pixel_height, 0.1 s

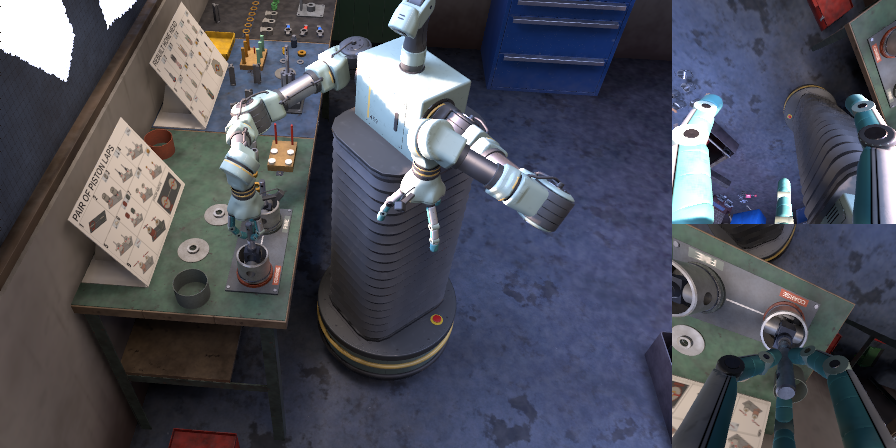R -206 1210 1082, 1 100 0, -20 0 -98, 10, tips 0 -12 146, 12 7 146, -12 7 145. L 204 1006 944, 0 100 0, -99 0 15, 142, tips 0 82 147, 71 -41 147, -71 -41 147. Base. Camera 1390, 1 73 68, 100 -2 0

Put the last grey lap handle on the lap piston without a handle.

R249232180500500500509t501523486i469483474m529484477 L417219385500500500500 B500500500
